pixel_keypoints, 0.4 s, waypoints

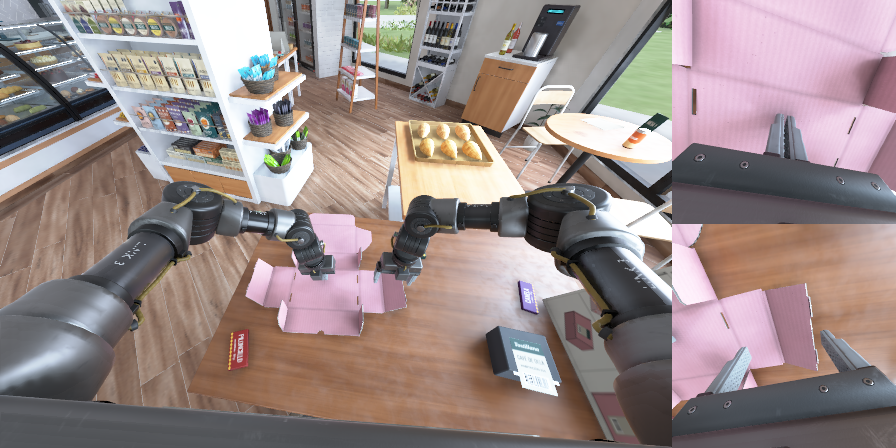R 183 182 728, -6 68 73, 100 8 1, 98. L -43 186 797, 17 57 81, 98 -7 -16, 3. Base. Camera 734, 0 -68 -73

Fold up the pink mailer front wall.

R556514479534548486562550483 L466560358480580384469581385 B500500500
